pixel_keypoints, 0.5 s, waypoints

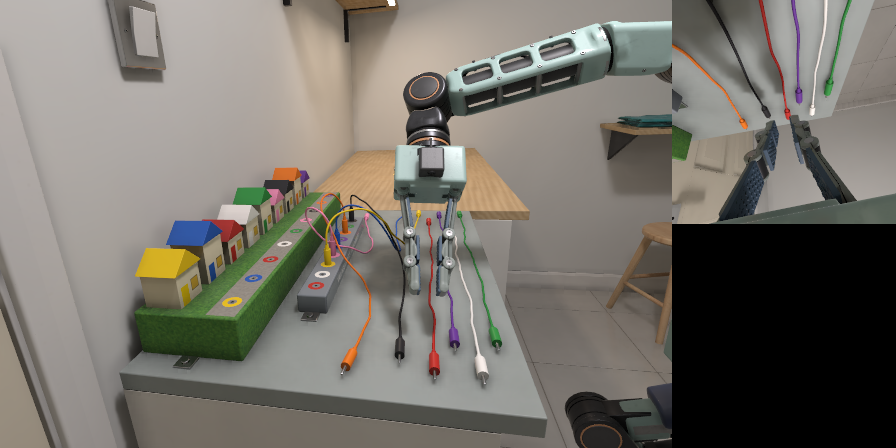R 118 68 504, -9 92 -39, 99 4 -14, 21. Base. Camera 303, -5 -95 -31

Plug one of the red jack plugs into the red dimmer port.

R590480512576602504608604499 B500500500
